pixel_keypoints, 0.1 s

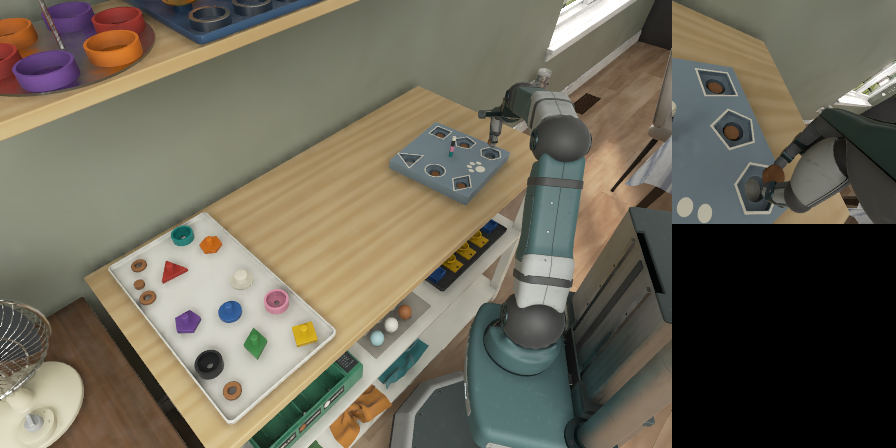R 477 -259 1364, 1 70 72, 17 -71 69, 11, tips 16 26 124, 16 60 126, 7 44 64. Base. Camera 898, -2 -69 -72

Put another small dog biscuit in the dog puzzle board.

R663332516654385519654380513t501508498i501492498m500500500 B500500500
